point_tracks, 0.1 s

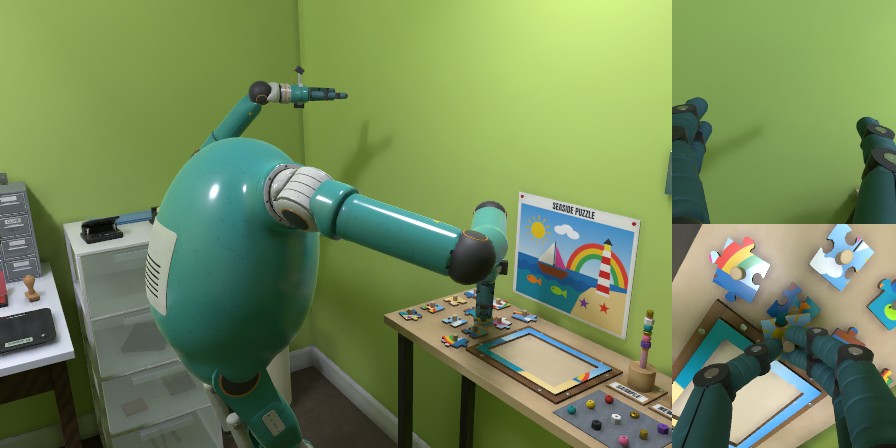R 347 208 1330, 2 96 28, 27 -28 92, 2, tips 0 -10 146, 12 9 147, -12 9 147. L 1 -398 1753, 97 -3 26, 26 25 -94, 126, tips 0 75 145, 12 -74 147, -12 -74 147. Base. Camera 650, -3 -96 -28
0: (485.9, 263.8, 1.296)
1: (482.8, 313.9, 1.320)
2: (483.0, 309.9, 1.340)
3: (0.000, -0.010, 0.146)
4: (0.012, 0.009, 0.147)
5: (-0.012, 0.009, 0.147)
10: (297.1, 93.1, 1.722)
11: (341.6, 94.9, 1.684)
12: (329.5, 93.3, 1.821)
13: (0.000, 0.075, 0.145)
14: (0.012, -0.074, 0.147)
15: (-0.012, -0.074, 0.147)
base: (0.000, 0.000, 0.000)

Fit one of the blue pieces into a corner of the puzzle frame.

0: (506.0, 265.7, 1.281)
1: (504.5, 316.2, 1.305)
2: (501.6, 312.4, 1.325)
3: (0.000, -0.009, 0.145)
4: (0.012, 0.008, 0.146)
5: (-0.012, 0.008, 0.146)
10: (297.1, 93.1, 1.722)
11: (341.7, 94.9, 1.684)
12: (329.5, 93.3, 1.821)
